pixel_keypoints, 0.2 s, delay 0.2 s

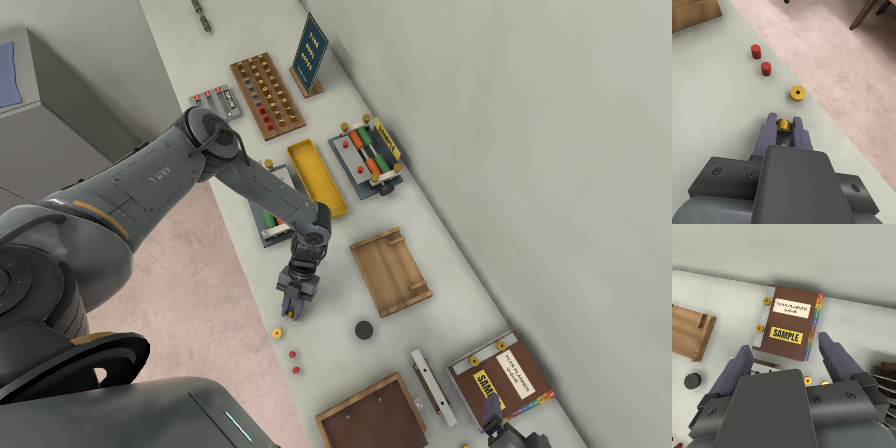R 338 372 606, 38 -10 92, 75 62 -24, 94. L -118 233 851, -24 88 42, -94 -32 12, 22. Base. Head 42 69. Camera 901, 0 -36 -93

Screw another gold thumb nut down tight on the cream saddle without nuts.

R688864500 L463573473450626477457630480 B500500500
